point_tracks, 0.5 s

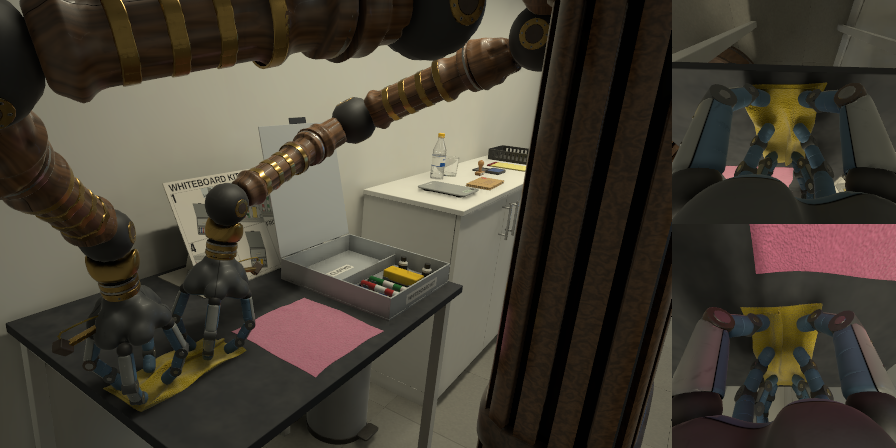R -251 238 994, -16 98 15, 18 18 -97, 56, tips 0 -41 178, 38 0 179, 0 34 179, -34 0 179. L -335 270 878, 4 90 43, -98 11 -14, 56, tips 0 41 177, 40 1 177, 0 -35 179, -35 0 179. Base. Camera 560, 6 -95 -30
0: (215.8, 284.9, 0.975)
1: (209.8, 335.1, 1.031)
2: (207.3, 350.8, 0.957)
3: (0.000, -0.041, 0.178)
4: (0.038, 0.000, 0.179)
5: (0.000, 0.034, 0.179)
6: (-0.034, 0.000, 0.179)
10: (129.2, 321.3, 0.826)
11: (121.8, 380.4, 0.873)
12: (166.7, 373.7, 0.883)
13: (0.000, 0.041, 0.177)
14: (0.040, 0.001, 0.177)
15: (0.000, -0.035, 0.179)
16: (-0.035, 0.000, 0.179)
base: (0.000, 0.000, 0.000)

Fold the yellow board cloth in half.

0: (214.6, 275.1, 0.968)
1: (208.0, 323.6, 1.037)
2: (204.2, 344.8, 0.932)
3: (0.000, -0.060, 0.178)
4: (0.049, 0.000, 0.179)
5: (0.000, 0.048, 0.179)
6: (-0.048, 0.000, 0.179)
10: (129.4, 310.4, 0.822)
11: (112.6, 371.5, 0.869)
12: (179.9, 360.4, 0.883)
13: (0.000, 0.066, 0.179)
14: (0.066, -0.002, 0.179)
15: (0.000, -0.048, 0.179)
16: (-0.048, 0.000, 0.179)
